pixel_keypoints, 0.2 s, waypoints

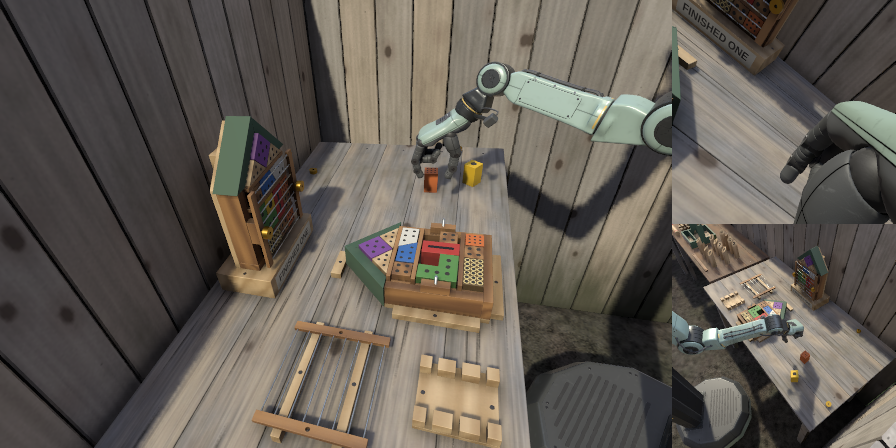R 258 -136 1011, 9 80 59, -97 -6 24, 32, tips 19 20 149, 20 91 150, 8 52 90, -13 48 80. Base. Camera 637, -10 -80 -59

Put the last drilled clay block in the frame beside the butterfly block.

R598349556603411552587409551t500501500i500501500m500500499r501500500 B500500499
